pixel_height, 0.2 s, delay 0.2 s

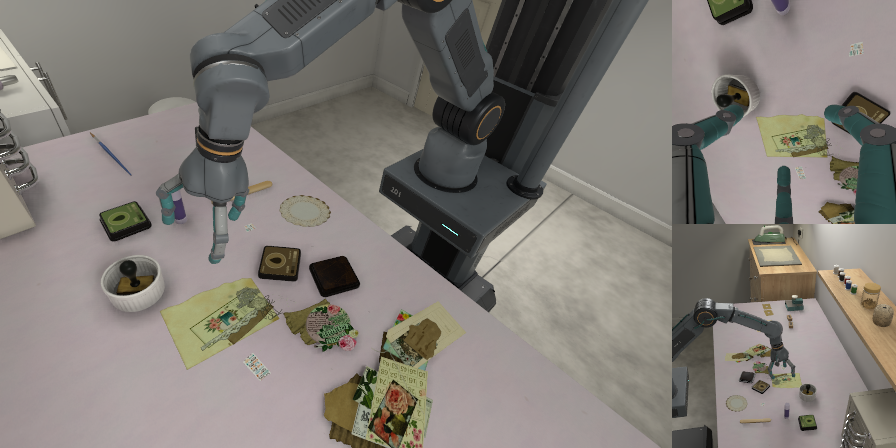R -166 439 426, -24 97 -5, 97 23 -8, 101, tips 0 -59 146, 51 29 147, -50 29 146. Camera 570, 7 69 72, 100 -9 0

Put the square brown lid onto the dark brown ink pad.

R270219124504497483501t500500500i500500499m500500500
